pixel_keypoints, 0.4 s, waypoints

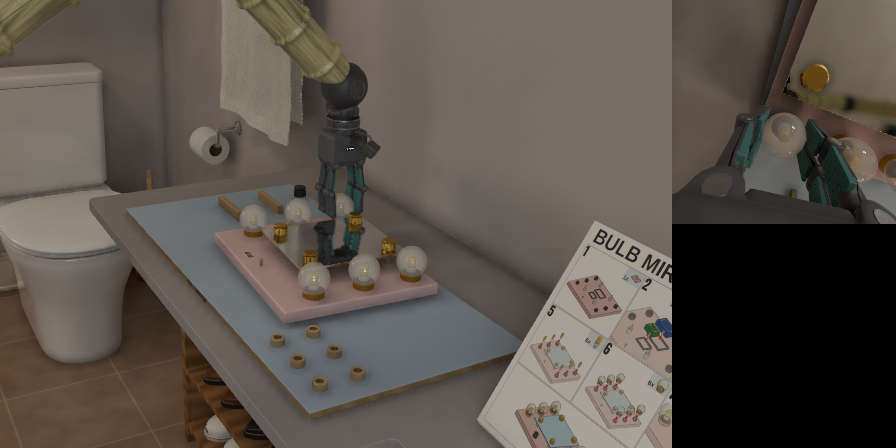R 9 -40 1630, -3 93 38, -86 17 -48, 47. Camera 652, 4 -92 -38

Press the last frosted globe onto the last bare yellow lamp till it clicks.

R506378500522461502486472498
